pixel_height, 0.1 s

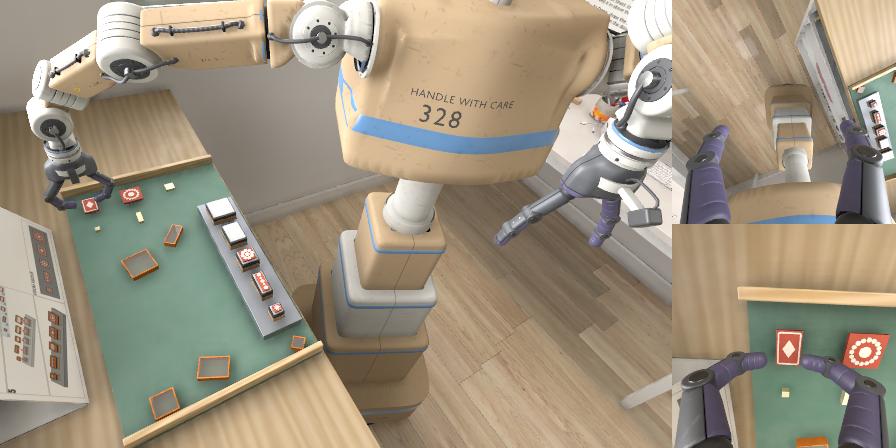R -469 737 653, -2 100 1, 85 1 52, 34, tips 0 -26 130, 0 25 130. L 362 381 362, 0 100 0, -100 0 -10, 126, tips 0 75 146, 0 -74 147. Base. Camera 767, 11 74 67, 99 -15 0

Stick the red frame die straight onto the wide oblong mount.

R088203027499501499501t500500500i500500500 L551237386 B500500500
